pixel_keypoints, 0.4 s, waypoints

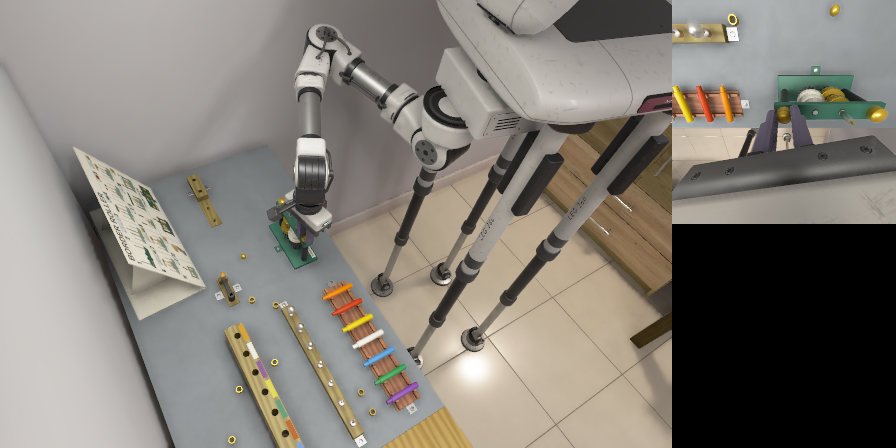R -73 28 1135, -10 59 80, -68 -62 38, 19. Base. Camera 1056, 10 -58 -81

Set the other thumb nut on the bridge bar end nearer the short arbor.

R472469501468520502470510500 B500500500
